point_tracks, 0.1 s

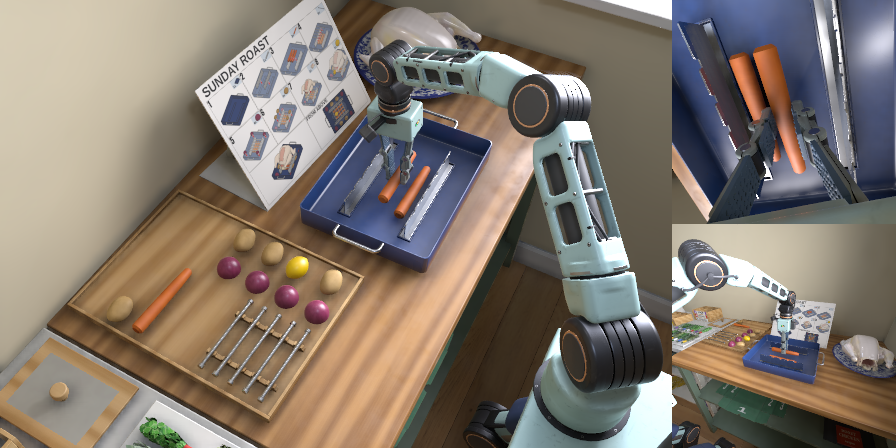R 131 -111 1491, 10 66 75, -88 -30 38, 20. Base. Camera 1148, 0 -63 -78
0: (394.7, 128.3, 1.402)
1: (405.1, 173.7, 1.484)
2: (387.9, 168.6, 1.499)
base: (0.000, 0.000, 0.000)

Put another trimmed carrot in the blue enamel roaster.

0: (394.5, 130.5, 1.407)
1: (403.9, 175.3, 1.489)
2: (388.7, 170.8, 1.503)
